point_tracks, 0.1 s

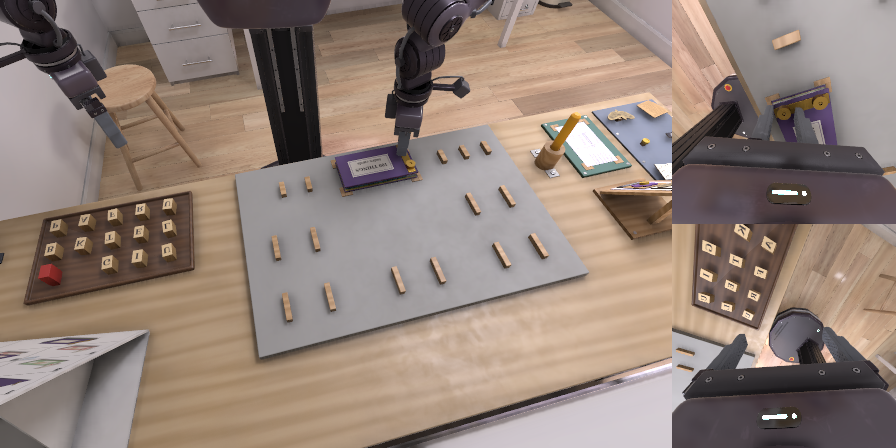R -414 -182 657, 2 54 84, -67 -62 41, 110. L 144 -173 793, 2 54 84, -17 83 -53, 30. Base. Camera 629, -2 -54 -84
0: (59.1, 59.7, 0.556)
1: (118.4, 140.4, 0.630)
2: (88.4, 103.3, 0.684)
10: (410.3, 96.3, 0.692)
11: (400.9, 151.1, 0.780)
12: (402.5, 134.5, 0.806)
base: (0.000, 0.000, 0.000)

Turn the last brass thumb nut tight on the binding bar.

10: (410.7, 96.2, 0.691)
11: (407.0, 150.6, 0.779)
12: (397.4, 134.8, 0.805)
